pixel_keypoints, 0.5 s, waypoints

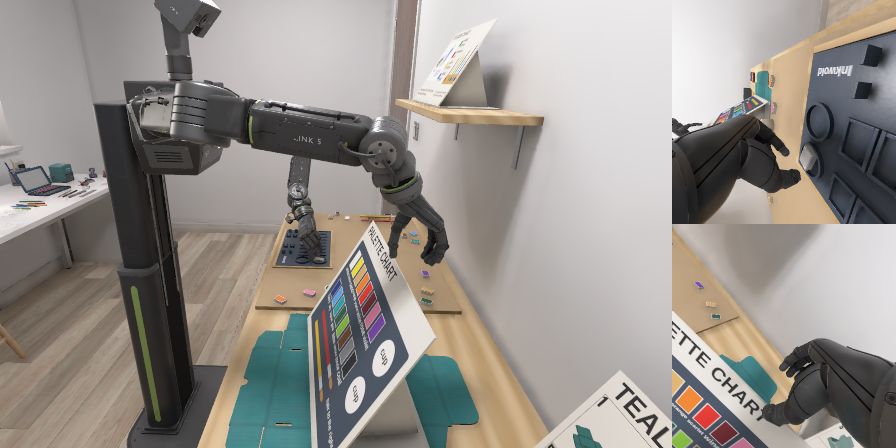R 128 50 643, -18 92 36, 96 10 25, 47, tips 13 9 104, 18 69 105, 3 69 105, -11 69 102, -23 71 91. L -55 86 1194, 60 79 14, 24 -34 91, 11, tips 13 -22 105, 13 -56 105, 6 -37 62, -8 -34 55, -18 -33 50. Base. Camera 563, 3 -93 -36

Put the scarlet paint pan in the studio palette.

R592443500556540501589544499t500500500i500500500m500500500r500501500l500500500 L459504510483545510480551510t500500500i500500500r500500500l500500500 B500500500
